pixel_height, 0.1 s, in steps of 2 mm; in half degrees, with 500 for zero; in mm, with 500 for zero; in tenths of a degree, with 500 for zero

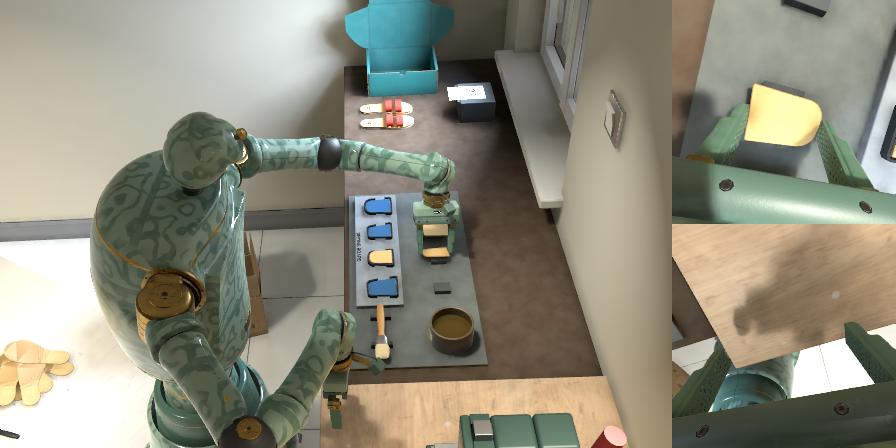R -79 1303 951, -1 100 -1, -10 -1 -100, 110. L 165 1357 1445, -4 93 -36, -100 -5 -4, 66. Base. Camera 2171, -4 66 75, 100 7 0

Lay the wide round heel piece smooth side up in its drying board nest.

R339398434 L434245411500500500494
